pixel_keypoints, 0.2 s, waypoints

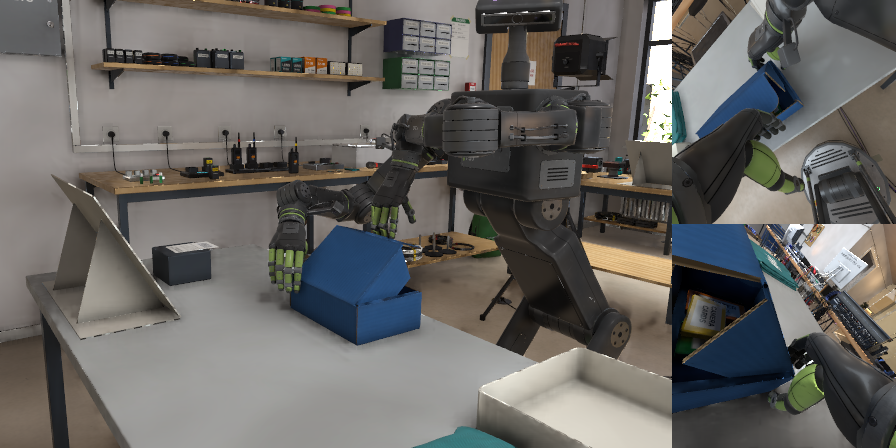R -87 130 1215, -2 100 -1, -1 -1 -100, 52, tips 15 13 124, 21 80 126, 4 81 125, -12 82 121, -27 83 109. L 139 9 1295, 30 87 40, 76 -47 45, 83, tips 15 1 125, 21 -95 126, 4 -97 125, -13 -96 122, -28 -95 107. Base. Camera 1202, 1 -98 -20

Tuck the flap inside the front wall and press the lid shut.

R460506500460586498457591503t500500500i500498500r500501500 L546411494575469491544497494t500500500i500500500m501500500r500500500l500499500 B500500500
